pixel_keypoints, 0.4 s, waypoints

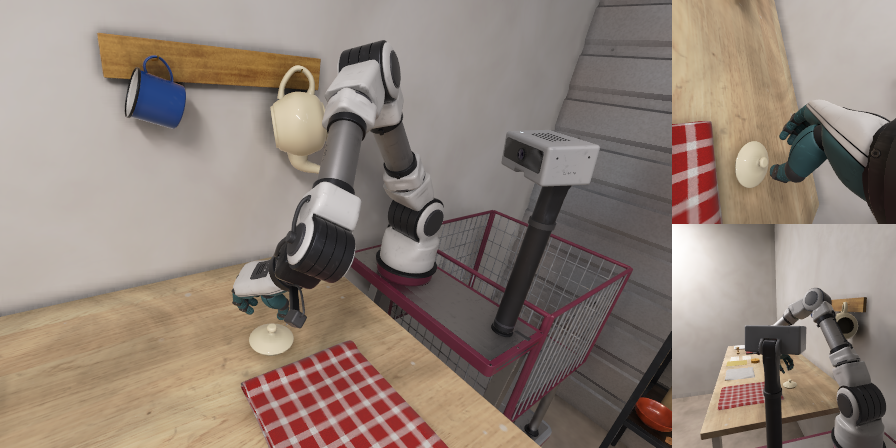R -126 154 643, 3 64 77, -96 -20 21, 43, tips 15 18 124, 21 76 126, 4 76 125, -13 77 121. Camera 514, 11 -91 -41

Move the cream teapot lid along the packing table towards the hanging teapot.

R417582519445640517416627515t500500500i500499500m500500500r500498500
